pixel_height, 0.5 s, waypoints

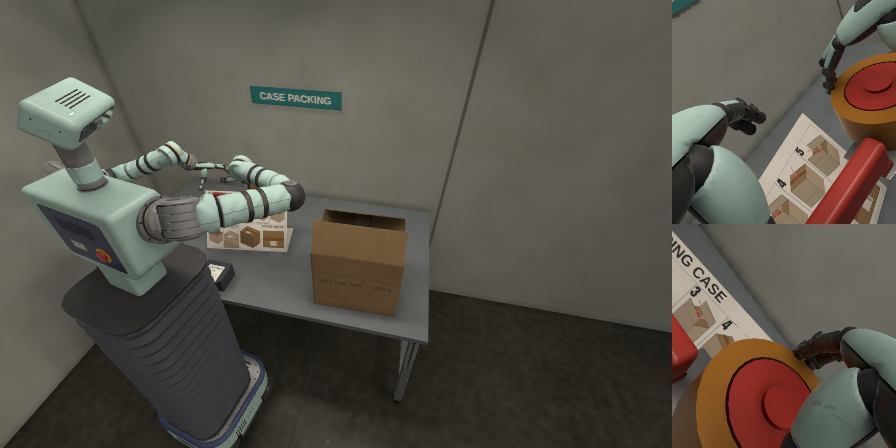R -346 744 1089, 1 100 0, 5 0 100, 81, tips 13 -18 99, 18 96 100, 3 95 102. L -494 706 1110, 29 94 -15, -64 7 -76, 81, tips 12 31 88, 18 -110 90, 3 -111 91. Base. Camera 1157, 0 64 77, 100 0 0

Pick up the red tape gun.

R252192415500500500500t500527506i498483505m502487502 L228197388500501491500t500500500m500500501 B500500500
